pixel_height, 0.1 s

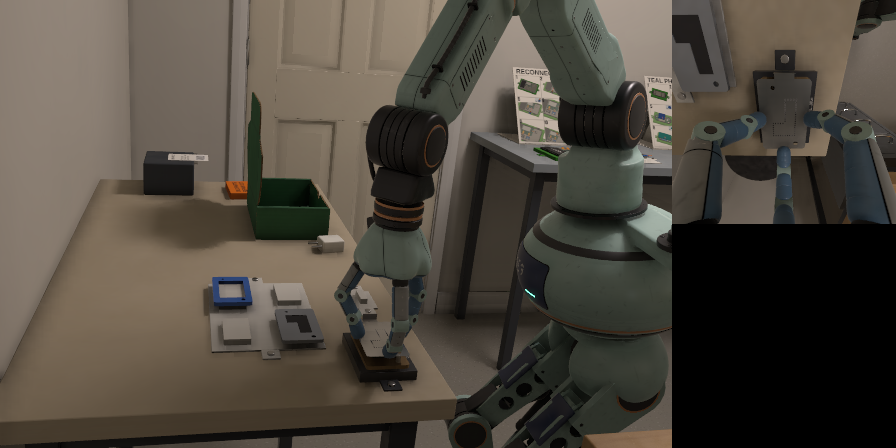R 92 394 752, -1 100 -1, 95 1 -31, 49, tips 0 -32 146, 29 17 147, -28 16 146. Camera 439, 3 32 95, 100 -8 0

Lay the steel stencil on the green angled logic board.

R382335043500500499485t500505499i493496498m506497498
